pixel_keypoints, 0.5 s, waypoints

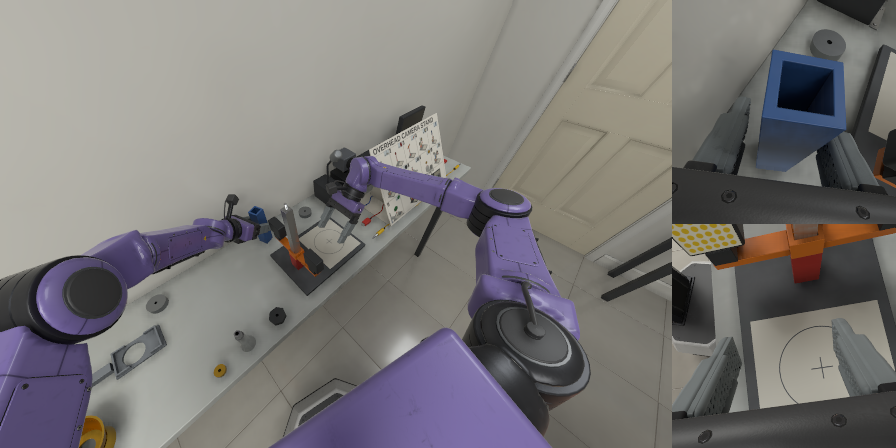R -13 23 704, -45 84 30, -70 -54 47, 78. L -255 -2 769, 36 -14 92, 90 33 -30, 56. Base. Camera 660, 0 -66 -75

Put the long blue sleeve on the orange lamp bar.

R513460499 L402506513431499519423494504 B500500500
